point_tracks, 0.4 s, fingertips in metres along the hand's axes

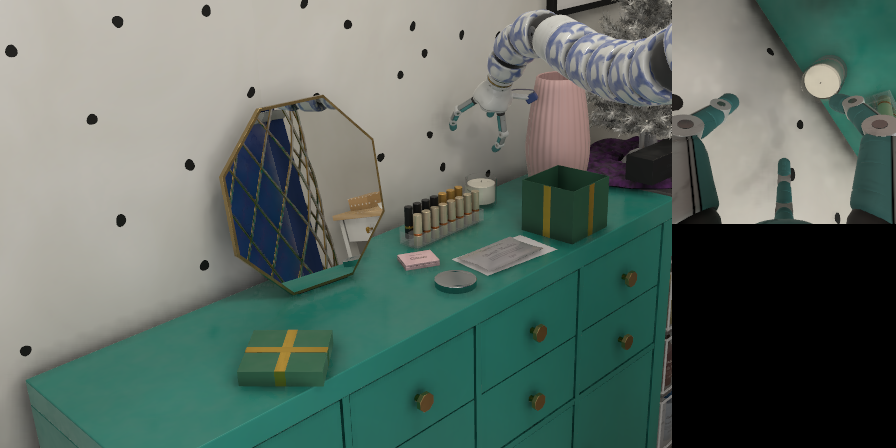R 343 -228 2090, -15 60 79, -49 65 -58, 111, tips 0 -64 147, 55 32 146, -55 32 146. Camera 759, -7 -93 -36
0: (494.0, 91.1, 1.996)
1: (489.9, 111.3, 2.129)
2: (468.2, 143.6, 2.052)
3 thumb: (0.000, -0.064, 0.147)
4 index: (0.055, 0.032, 0.146)
5 middle: (-0.055, 0.032, 0.146)

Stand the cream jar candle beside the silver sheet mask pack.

0: (493.9, 113.0, 2.015)
1: (489.9, 131.8, 2.148)
2: (468.3, 164.6, 2.071)
